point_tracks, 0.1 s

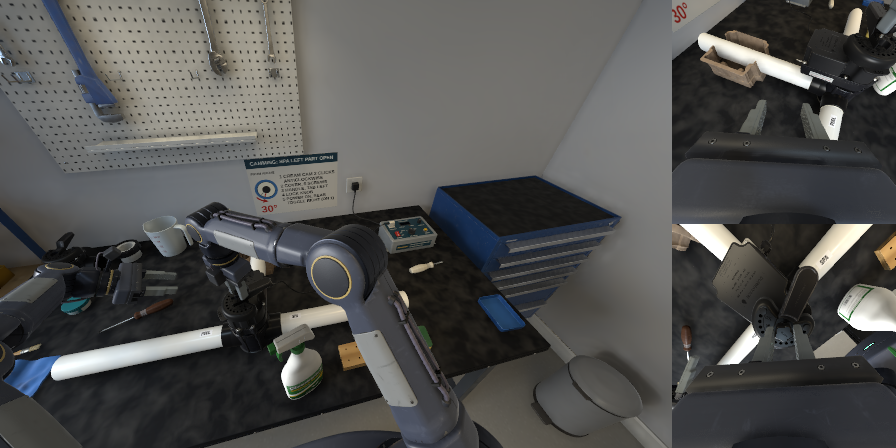R -254 175 610, 0 79 61, 87 31 -40, 26. L -484 173 688, 70 19 69, 53 52 -67, 50. Base. Camera 745, 0 -80 -61
0: (224.3, 257.8, 0.537)
1: (231.2, 286.5, 0.619)
2: (243.7, 294.1, 0.601)
10: (115.6, 281.4, 0.605)
11: (171.2, 290.5, 0.664)
12: (169.9, 274.1, 0.712)
base: (0.000, 0.000, 0.000)

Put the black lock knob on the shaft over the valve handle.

0: (224.5, 258.7, 0.539)
1: (234.7, 289.3, 0.616)
2: (240.1, 292.6, 0.608)
10: (115.6, 281.3, 0.605)
11: (171.2, 290.5, 0.665)
12: (169.9, 274.1, 0.712)
